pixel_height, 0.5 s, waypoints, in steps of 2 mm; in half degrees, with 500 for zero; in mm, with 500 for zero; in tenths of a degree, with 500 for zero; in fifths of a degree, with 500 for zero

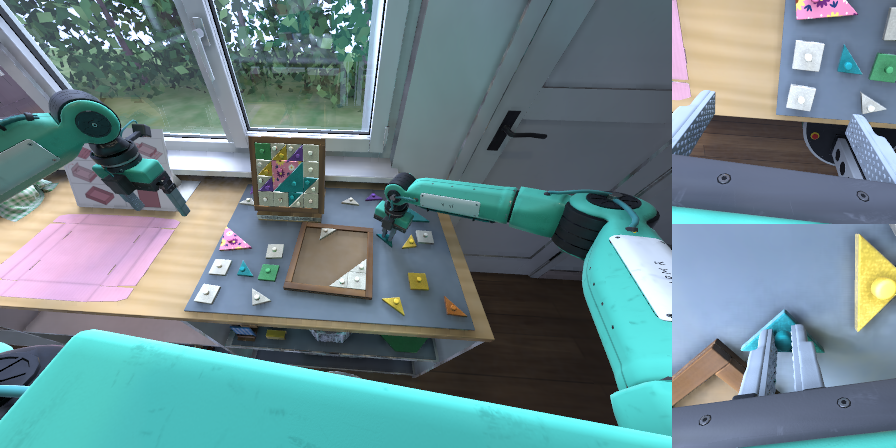R 180 610 480, 0 100 0, 80 0 -60, 14. L -413 372 377, 0 100 0, 99 0 -15, 110. Base. Head 9 49. Camera 1401, 0 75 66, 100 0 0

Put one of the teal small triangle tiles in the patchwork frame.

R387231406500497500495 L160206514500500500500 B500500500
